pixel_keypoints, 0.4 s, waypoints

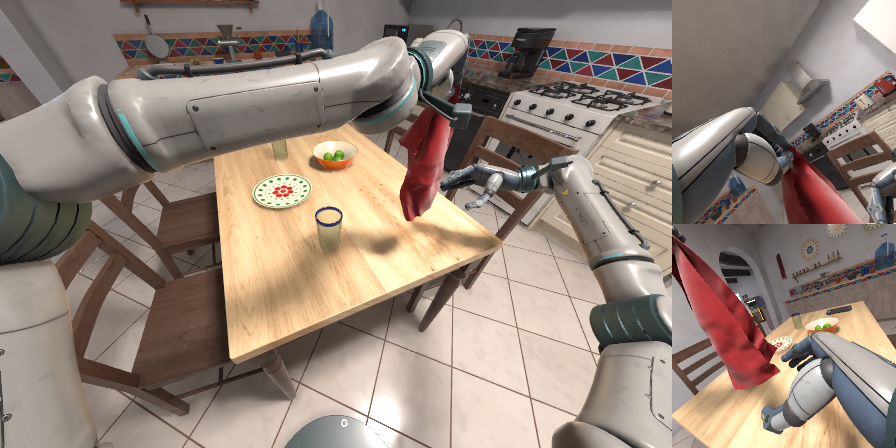R 309 -78 571, -80 59 10, -46 -72 53, 70, tips 14 5 122, 21 90 123, 4 90 123, -13 91 119, -28 90 104. L 193 -229 383, 51 3 86, -39 90 20, 0, tips 17 -46 118, 22 -59 122, 4 -55 122, -12 -53 120, -28 -55 107. Camera 544, 0 -73 -69

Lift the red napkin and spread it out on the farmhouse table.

R649402550629455505599426527t500500500i500500500m500500500r500500500l500500500 L605221501609308500614290500t501489495i499513496m501503498r500500500l500500500
